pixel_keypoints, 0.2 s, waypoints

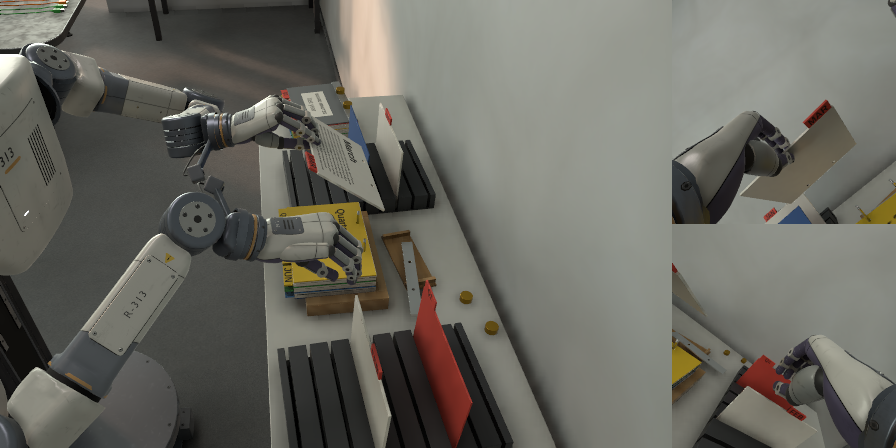R 4 63 815, 48 63 61, 85 -49 -17, 10, tips 15 35 125, 21 59 126, 4 60 125, -13 60 121, -28 62 109. L -44 -146 1016, 86 30 41, -50 57 65, 0, tips 16 -41 124, 21 -54 126, 5 -52 124, -12 -49 121, -27 -48 109. Base. Camera 818, 0 -76 -65

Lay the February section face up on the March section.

R490514461507609468530596471t500500500i500500500m500500500l500500500 L402391517467418504471405502t504461478i498525488m500508495r501504498l500499500 B500500500
